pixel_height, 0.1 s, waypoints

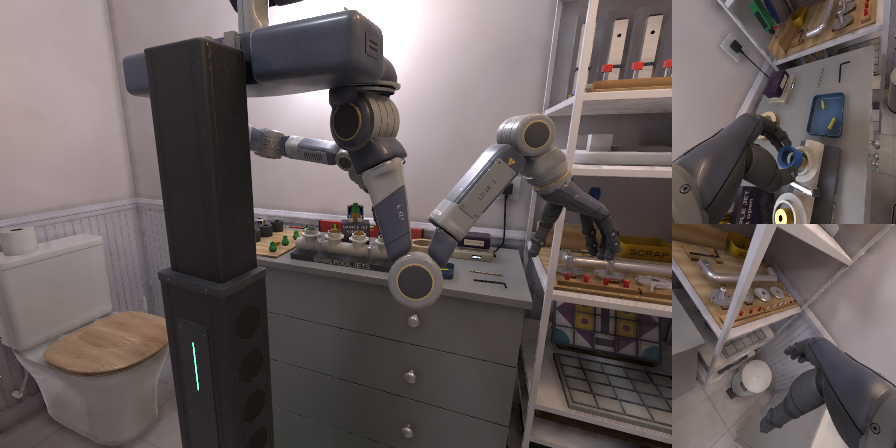R 425 200 603, -1 100 0, 100 1 2, 96, tips 15 -12 123, 21 106 124, 4 106 125, -13 107 122, -28 104 102. L 153 248 1022, 1 100 0, -94 1 -35, 29, tips 15 -24 124, 24 -67 125, 6 -68 125, -10 -43 56, -22 -41 51. Base. Camera 388, 0 24 97, 100 1 0

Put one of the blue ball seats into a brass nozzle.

R565250188 L385225132500500500486t501490498i499505499m500506498r500501500l500500500 B500500500
